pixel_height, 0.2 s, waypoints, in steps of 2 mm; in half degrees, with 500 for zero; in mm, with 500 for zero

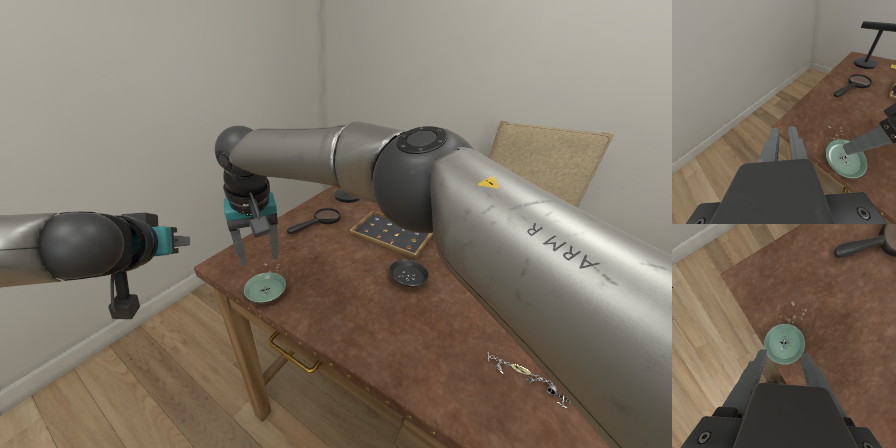R -153 347 434, -8 98 19, 94 1 33, 50. L -288 297 412, -14 56 81, 99 0 17, 13. Camera 1216, 0 53 85, 100 0 0

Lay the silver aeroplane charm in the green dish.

done
